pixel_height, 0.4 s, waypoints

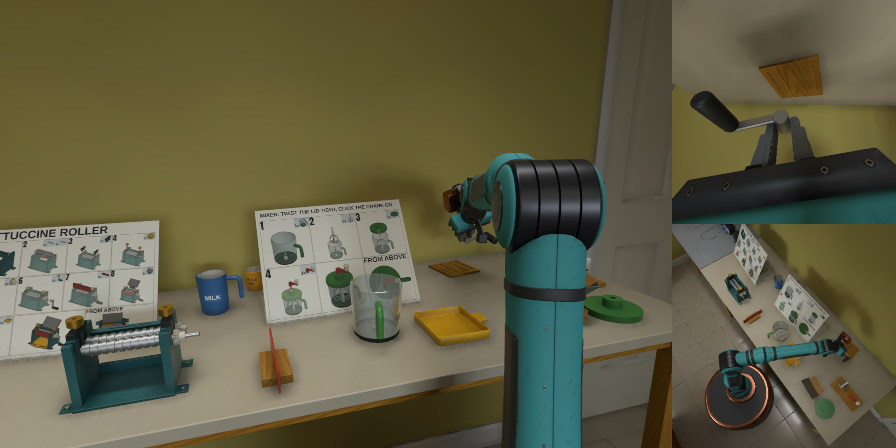R 388 336 1216, 8 70 71, -94 29 -18, 19. Base. Camera 472, -1 23 97, 100 3 0

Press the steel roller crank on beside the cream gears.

R428234172510468479481 B500500500
